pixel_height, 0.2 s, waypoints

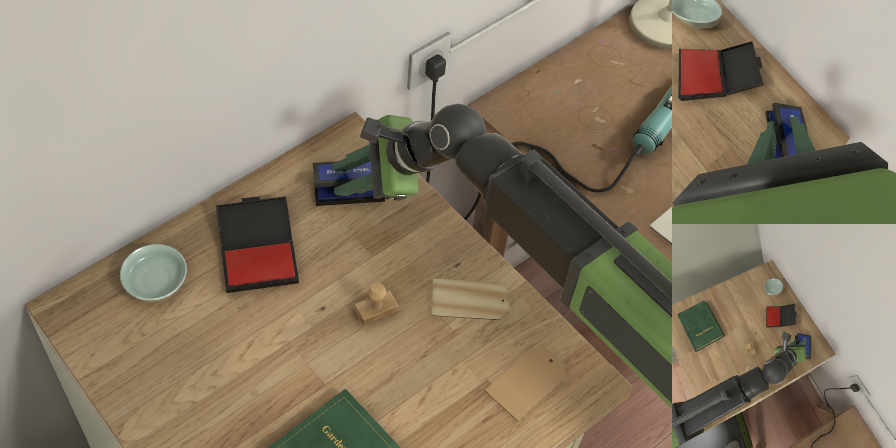R 2 1316 1007, -58 76 29, -7 -40 92, 26. Camera 1359, -1 82 57, 100 1 0

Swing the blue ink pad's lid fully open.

R343176045500500500487
